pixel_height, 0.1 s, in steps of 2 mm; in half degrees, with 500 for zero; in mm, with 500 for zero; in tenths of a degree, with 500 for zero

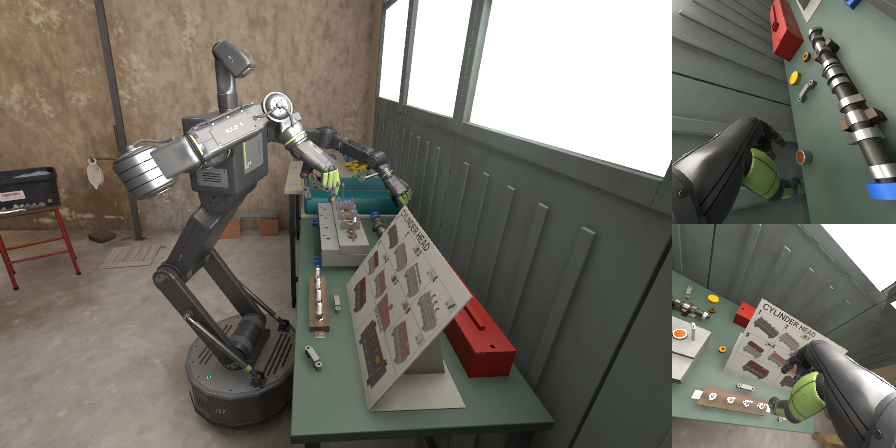R -30 269 778, -1 100 0, 99 1 -17, 25, tips 15 19 124, 16 74 126, 6 43 74, -10 40 66, -22 39 59. L 291 489 1304, 41 90 15, -41 3 91, 34, tips 15 -13 124, 15 -80 125, 6 -43 74, -10 -40 66, -21 -39 59. Base. Camera 1403, 1 40 92, 100 -3 0

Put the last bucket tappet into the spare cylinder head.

R319195567500500500499t500500500i500500500m500500500r500500500l500500500 L406214444501513493501t500500500i500500500m500500500r500500500l500500500 B500500500
